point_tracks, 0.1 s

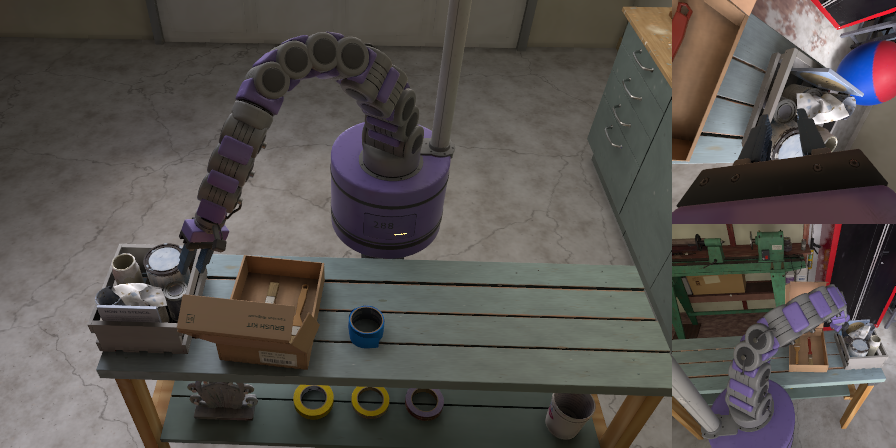R -341 101 1460, -40 80 45, -73 2 -68, 37. Base. Camera 1288, 0 -71 -70
0: (206.3, 225.1, 1.407)
1: (201.5, 265.0, 1.480)
2: (180.0, 266.5, 1.441)
base: (0.000, 0.000, 0.000)

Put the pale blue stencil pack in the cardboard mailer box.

0: (200.6, 226.6, 1.395)
1: (192.3, 262.3, 1.475)
2: (172.1, 265.9, 1.432)
